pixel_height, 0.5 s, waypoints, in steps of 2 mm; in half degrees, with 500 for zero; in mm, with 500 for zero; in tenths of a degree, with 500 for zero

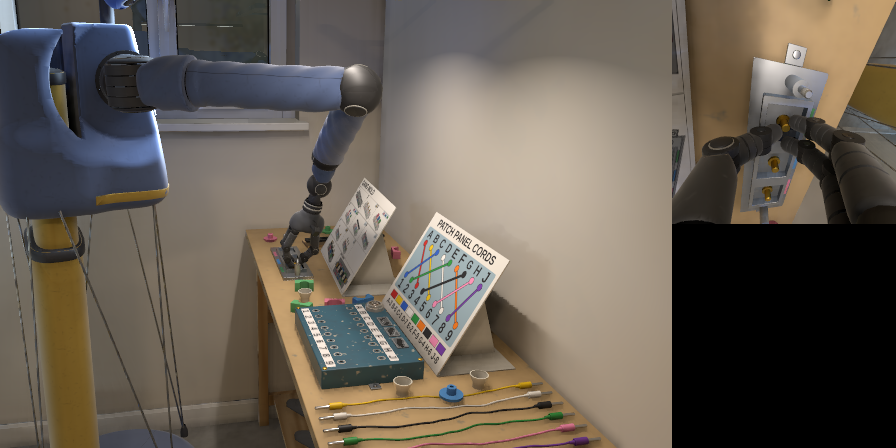R -117 669 1938, -28 95 9, -90 -23 -36, 2, tips 0 -14 177, 15 16 179, -15 6 176. Base. Camera 1566, 1 27 96, 100 -2 0

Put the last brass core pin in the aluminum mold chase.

R294259449500500500512t500493500i500502499m500509502 B500500500
